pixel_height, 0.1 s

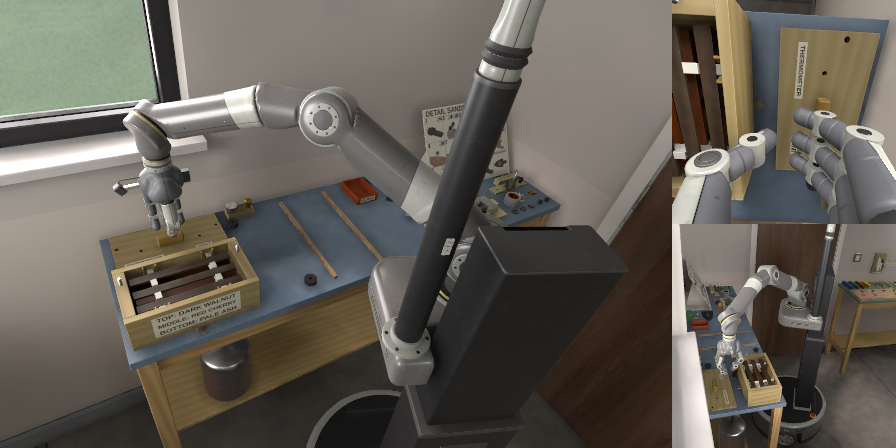R -347 729 829, 1 100 0, -50 0 86, 17, tips 0 -21 176, 30 19 178, 0 19 178, -30 19 178. Base. Camera 866, 7 63 77, 99 -11 0

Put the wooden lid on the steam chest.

R166217123502501502500t500499501i500500500m500500500r500501500 B500500500
